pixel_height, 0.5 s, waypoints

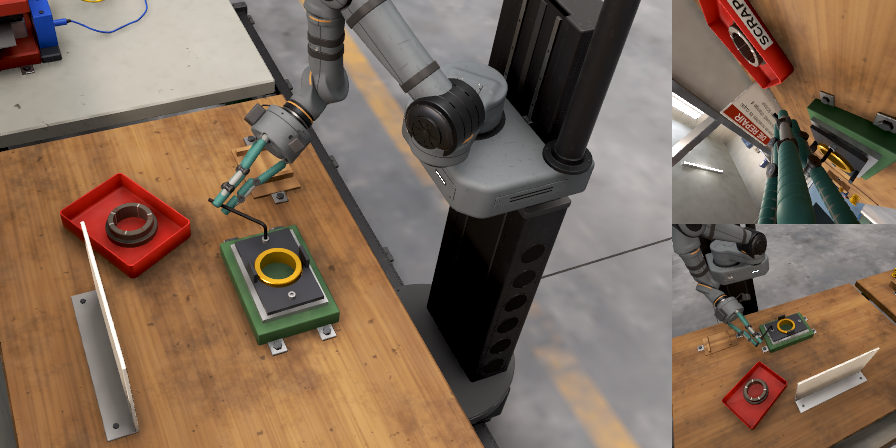R -137 1116 1084, -61 45 -66, 22 89 40, 12. Base. Camera 1209, 5 73 68, 100 -6 0

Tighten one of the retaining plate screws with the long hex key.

R225200093501506500488
